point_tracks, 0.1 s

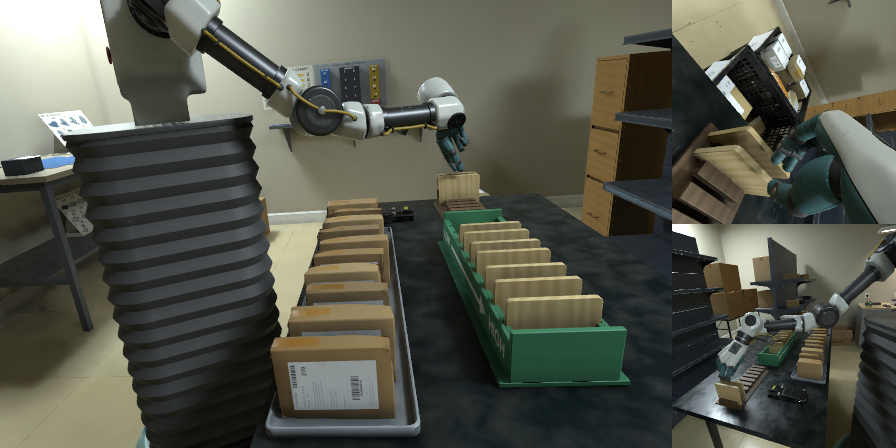R 322 -154 1123, 50 83 24, 7 -32 95, 15, tips 15 32 124, 24 62 125, 6 62 125, -10 40 66, -21 39 60. Base. Camera 1093, -9 -95 -31
0: (437.0, 124.4, 1.094)
1: (458.1, 166.0, 1.107)
2: (455.5, 163.5, 1.140)
3: (0.015, 0.032, 0.124)
4: (0.024, 0.062, 0.125)
5: (0.006, 0.062, 0.125)
6: (-0.010, 0.040, 0.066)
7: (-0.021, 0.039, 0.060)
base: (0.000, 0.000, 0.000)

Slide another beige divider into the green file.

0: (437.1, 124.6, 1.093)
1: (458.3, 166.2, 1.106)
2: (455.7, 163.7, 1.139)
4: (0.024, 0.061, 0.125)
7: (-0.022, 0.039, 0.059)
